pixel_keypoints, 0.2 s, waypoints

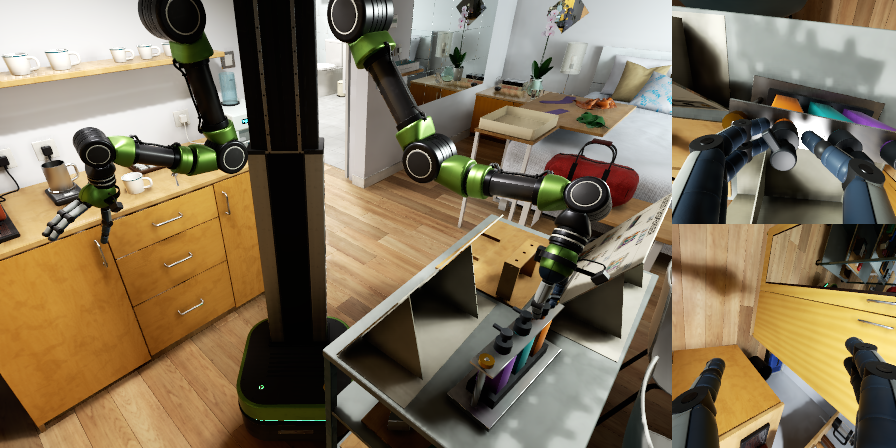R -643 30 987, -45 90 2, -29 -12 -95, 126, tips 0 -75 146, 12 74 147, -12 74 147. L 432 171 824, 1 84 54, -69 39 -60, 34, tips 0 28 145, 12 -24 146, -12 -22 146. Base. Camera 744, 0 -85 -53

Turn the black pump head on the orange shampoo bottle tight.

R266453500269520500217512501i500500500m500500500 L720551500709635488698605510t500500500i500497500m500496500 B500500500
